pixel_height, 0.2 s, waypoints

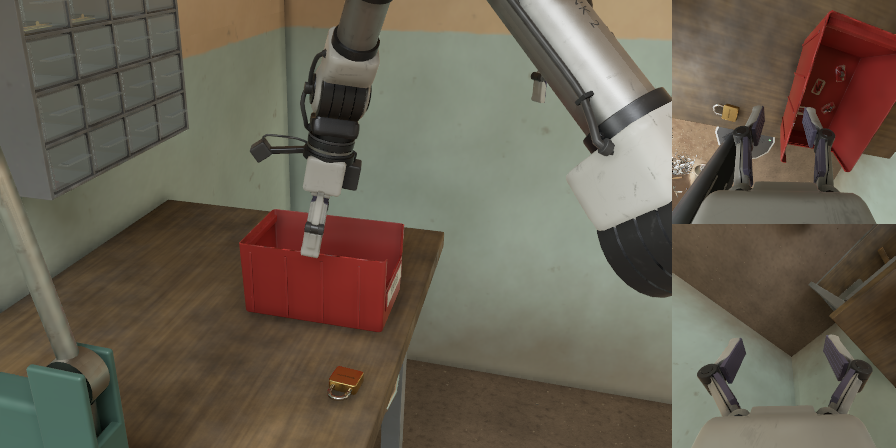R 427 279 1239, 0 100 0, -88 0 -47, 96. L -33 395 859, -18 98 6, 7 -5 100, 50. Camera 556, 0 40 92, 100 0 0

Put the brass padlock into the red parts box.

R558098278500500500500 L317245159501482497507
